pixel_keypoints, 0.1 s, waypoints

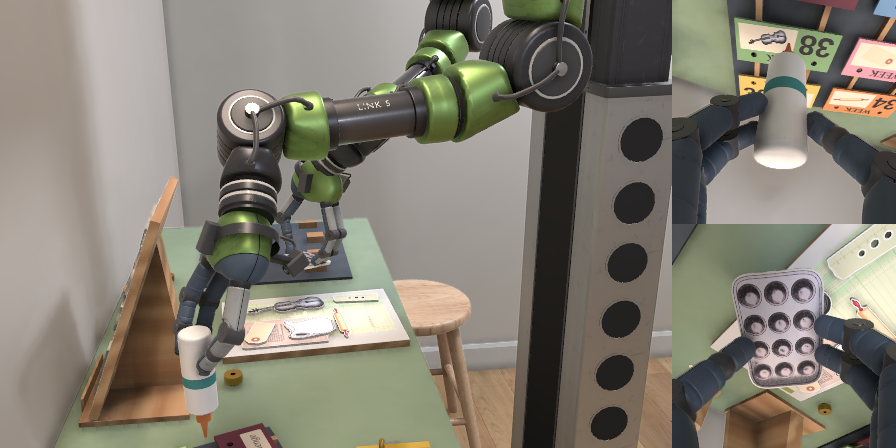R -51 44 1213, -17 97 19, 85 25 -47, 41, tips 0 -29 144, 12 29 146, -12 29 147. L -140 130 753, -36 93 11, 47 28 -84, 25, tips 0 22 145, 12 -20 147, -12 -21 147. Base. Camera 540, -2 -94 -33

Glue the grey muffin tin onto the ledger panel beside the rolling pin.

R521459444502568441532570464t500514496i500490498m500488497 L405528499370697507360678491t500485495i500513495m500512496 B500500500
